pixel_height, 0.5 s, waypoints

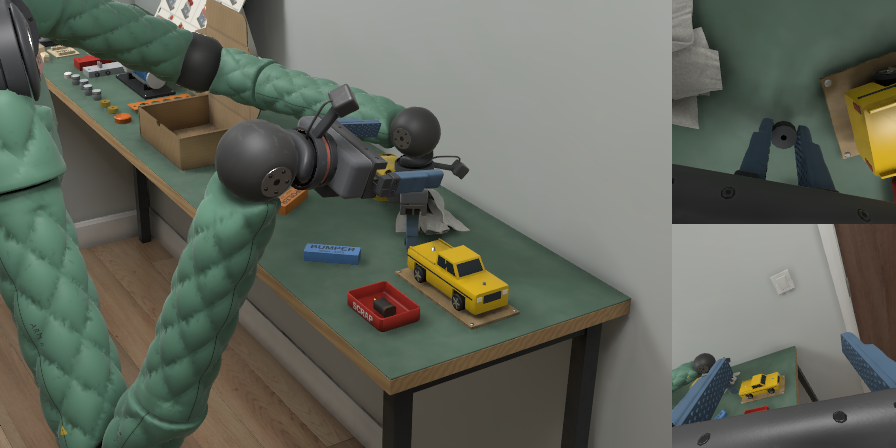R 76 494 1229, 77 20 61, 57 21 -79, 110. L 139 903 1830, 0 100 0, -6 0 -100, 23. Base. Camera 935, 0 43 90, 100 0 0

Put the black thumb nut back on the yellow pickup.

R399152442500500500500 L421216096500474500496 B500500500
